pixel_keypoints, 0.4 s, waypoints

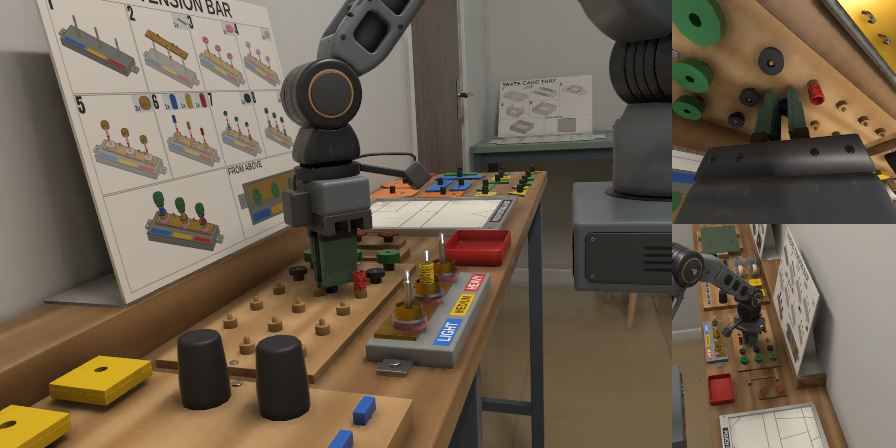R -1 51 674, 8 98 19, 40 14 -91, 12. Camera 202, -8 -98 -19

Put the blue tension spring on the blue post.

R495328445501499446508506448
